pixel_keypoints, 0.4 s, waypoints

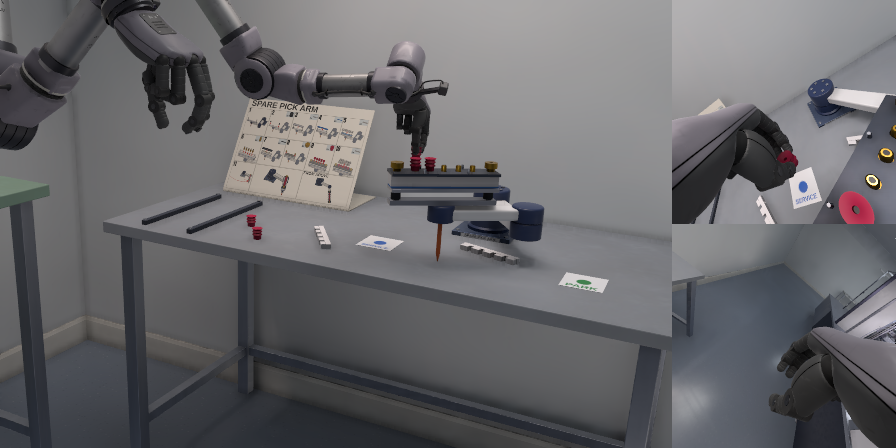R -204 -134 987, -3 96 28, 89 15 -44, 32, tips 15 23 124, 23 71 125, 5 71 125, -11 40 66, -27 37 59. L 184 -172 1735, -3 96 29, -30 27 -92, 11, tips 15 -34 123, 22 -60 125, 5 -60 124, -12 -43 55, -28 -40 51. Base. Camera 564, 3 -96 -28

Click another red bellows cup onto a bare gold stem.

R339201500325341501360347499t500499500i500499500m500500500r500501499l500500500 L608293454603377458605375453t503477491i499512495m500511495r500500500l500500500 B500500500
